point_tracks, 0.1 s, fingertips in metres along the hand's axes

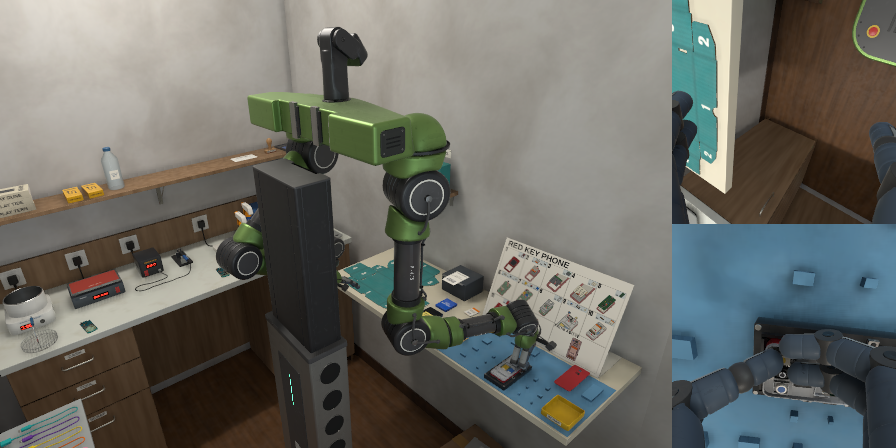R 576 429 1407, 9 89 44, -67 38 -63, 0, tips 0 -9 130, 12 6 130, -12 9 131. L 22 272 1638, 39 67 64, -63 69 -34, 126, tips 0 75 145, 12 -74 147, -12 -74 147. Base. Camera 1931, -6 -91 -41
0: (526.2, 331.8, 1.354)
1: (524.0, 360.7, 1.414)
2: (521.3, 364.4, 1.401)
3 thumb: (0.000, -0.009, 0.130)
4 index: (0.012, 0.006, 0.130)
5 middle: (-0.012, 0.009, 0.131)
10: (327.7, 279.2, 1.562)
11: (328.0, 314.6, 1.613)
12: (353.7, 283.9, 1.663)
13 thumb: (0.000, 0.075, 0.145)
14 index: (0.012, -0.074, 0.147)
15 middle: (-0.012, -0.074, 0.147)
base: (0.000, 0.000, 0.000)

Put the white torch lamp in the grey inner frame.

0: (525.9, 332.2, 1.355)
1: (523.8, 361.1, 1.414)
2: (520.9, 364.8, 1.401)
3 thumb: (0.000, -0.008, 0.129)
5 middle: (-0.012, 0.007, 0.130)
